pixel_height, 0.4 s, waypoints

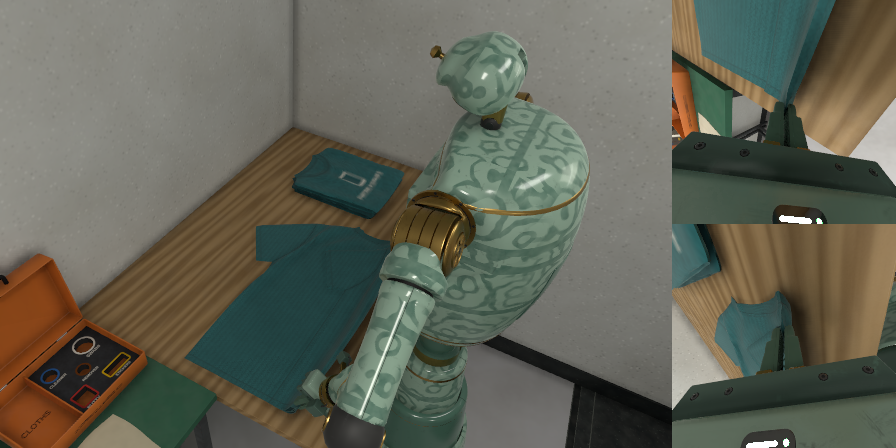R 284 1144 1227, -52 81 27, 72 58 -38, 4. L -14 1141 662, -52 81 27, 72 59 -37, 4. Base. Camera 1203, 4 66 75, 100 -6 0

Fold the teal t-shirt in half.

R411250032499500499497 L310413034499500499498
